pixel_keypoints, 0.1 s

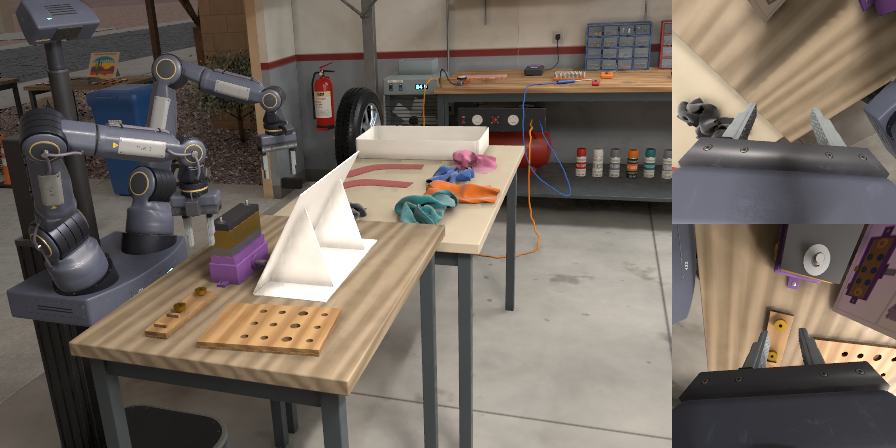R -326 40 1709, 6 94 33, 100 -5 -5, 39. L -170 -156 2135, 7 94 32, -90 19 -38, 74. Base. Camera 723, -6 -94 -33

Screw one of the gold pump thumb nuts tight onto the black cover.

R356485498350557494374552501 L439364500429426500457418500 B500500500
